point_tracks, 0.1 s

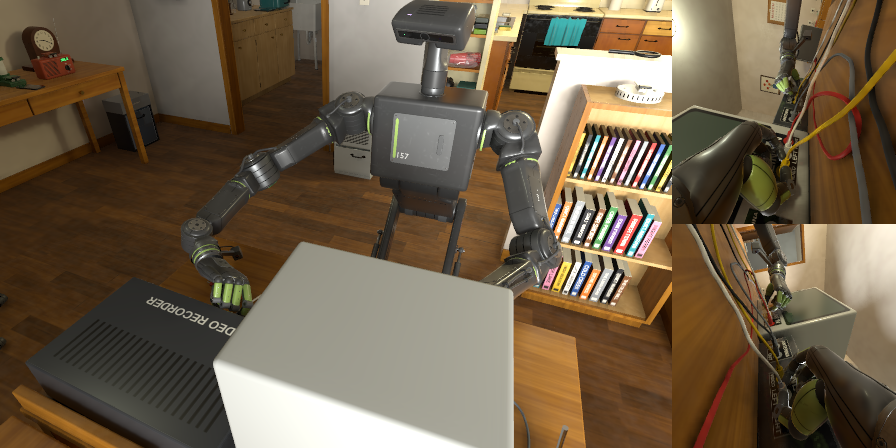R -210 197 789, 4 96 -28, 82 -19 -54, 1, tips 17 35 106, 20 57 109, 7 46 62, -11 44 55, -22 42 50. L 51 248 716, -57 81 -9, 82 58 -1, 1, tips 18 -35 107, 20 -57 109, 7 -45 62, -10 -44 55, -22 -42 50. Base. Camera 1453, 0 -82 -57
0: (231.3, 262.5, 0.823)
1: (225.5, 322.4, 0.795)
2: (232.7, 321.8, 0.783)
3: (0.017, 0.035, 0.106)
4: (0.020, 0.057, 0.109)
5: (0.007, 0.046, 0.062)
6: (-0.011, 0.044, 0.055)
7: (-0.022, 0.042, 0.050)
10: (400.4, 305.3, 0.727)
11: (368.1, 364.2, 0.716)
12: (358.4, 357.3, 0.716)
13: (0.018, -0.035, 0.107)
14: (0.020, -0.057, 0.109)
15: (0.007, -0.045, 0.062)
16: (-0.010, -0.044, 0.055)
17: (-0.022, -0.042, 0.050)
base: (0.000, 0.000, 0.000)

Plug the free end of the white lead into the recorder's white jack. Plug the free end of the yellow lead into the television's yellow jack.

0: (231.7, 262.5, 0.823)
1: (226.2, 322.3, 0.795)
2: (232.9, 321.7, 0.784)
3: (0.018, 0.050, 0.096)
4: (0.022, 0.041, 0.097)
7: (-0.021, 0.042, 0.050)
10: (400.2, 304.2, 0.728)
11: (367.5, 362.8, 0.716)
12: (358.4, 356.4, 0.716)
13: (0.018, -0.046, 0.100)
14: (0.021, -0.046, 0.102)
15: (0.007, -0.045, 0.063)
16: (-0.010, -0.043, 0.055)
17: (-0.021, -0.041, 0.051)
